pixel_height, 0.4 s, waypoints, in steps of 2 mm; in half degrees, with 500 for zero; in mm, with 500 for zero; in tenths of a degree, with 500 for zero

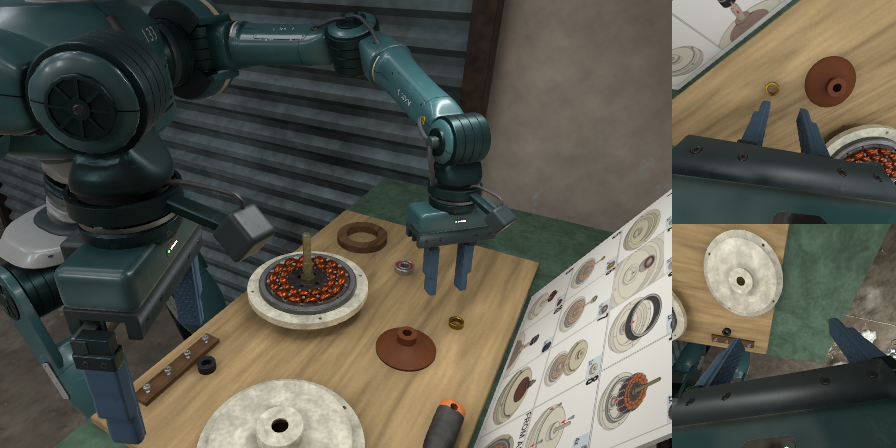R -134 279 278, -1 100 -1, -9 -1 -100, 110. L 158 413 563, 1 100 -8, -97 -1 -25, 36. Base. Camera 1318, 0 49 87, 100 0 0

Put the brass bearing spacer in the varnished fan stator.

R161360520 L460300438498489498500 B500500500
